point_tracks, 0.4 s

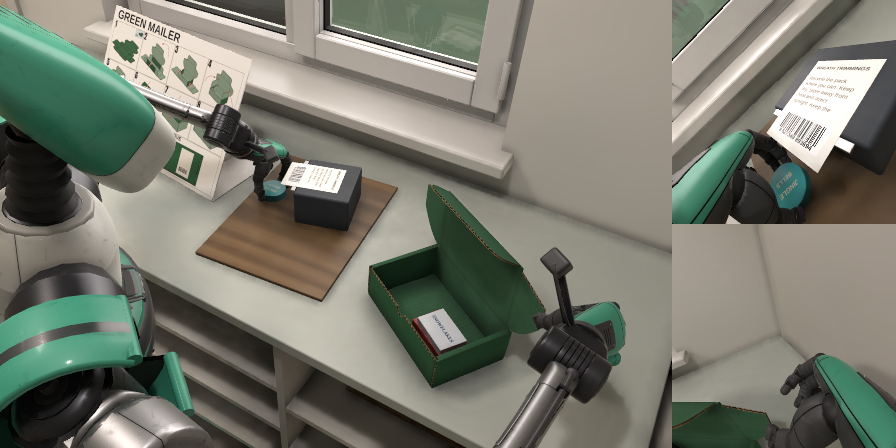R 302 123 847, -17 5 98, 97 -14 17, 24, tips 15 19 124, 15 74 126, 6 43 74, -10 40 66, -21 39 59. L -131 -76 1315, -2 75 66, -63 51 -59, 48, tips 15 -13 125, 24 -77 126, 6 -77 125, -10 -40 58, -21 -40 53. Base. Camera 1618, 1 -75 -66
0: (613.3, 323.3, 0.729)
1: (544.4, 316.9, 0.843)
2: (574.5, 311.4, 0.851)
3: (0.015, 0.019, 0.124)
4: (0.015, 0.074, 0.126)
5: (0.006, 0.043, 0.074)
6: (-0.010, 0.040, 0.066)
7: (-0.021, 0.039, 0.059)
10: (269.4, 138.5, 1.235)
11: (260.9, 194.5, 1.294)
12: (283.3, 179.1, 1.335)
13: (0.015, -0.013, 0.125)
14: (0.024, -0.077, 0.126)
15: (0.006, -0.077, 0.125)
16: (-0.010, -0.040, 0.058)
17: (-0.021, -0.040, 0.053)
base: (0.000, 0.000, 0.000)

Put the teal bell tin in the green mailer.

0: (613.2, 323.2, 0.729)
1: (544.3, 316.9, 0.843)
2: (574.4, 311.4, 0.851)
3: (0.015, 0.020, 0.124)
10: (267.7, 105.2, 1.184)
11: (261.6, 163.4, 1.248)
12: (279.9, 151.6, 1.280)
13: (0.016, -0.032, 0.122)
14: (0.023, -0.067, 0.124)
15: (0.006, -0.068, 0.123)
16: (-0.010, -0.042, 0.056)
17: (-0.021, -0.041, 0.051)
